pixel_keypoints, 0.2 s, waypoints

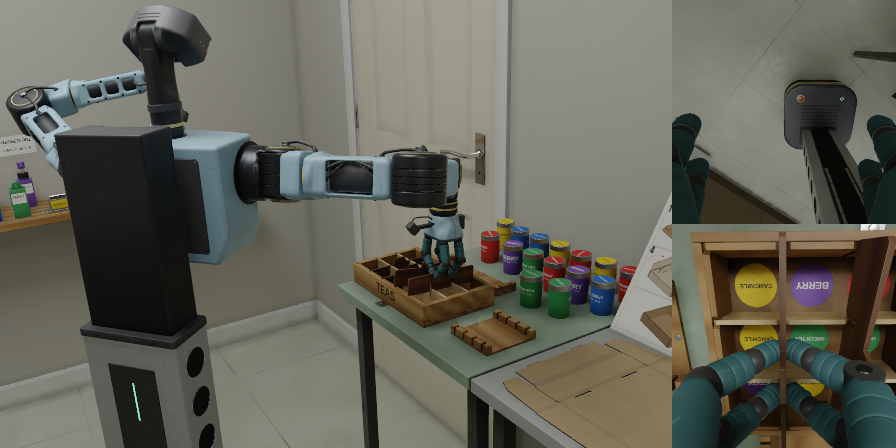R 233 105 1446, 3 96 28, -46 -24 85, 0, tips 18 -7 130, 19 7 130, -19 6 130, -19 -7 130. L -414 -147 1668, 6 95 31, 93 6 -37, 112, tips 19 66 131, 19 -66 131, -19 -66 131, -19 66 131. Base. Camera 649, -7 -95 -31

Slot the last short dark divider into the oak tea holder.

R603495499606575501601571501t500518489i500471480m500472481r500528481 L330342500359413500316411500 B500500500
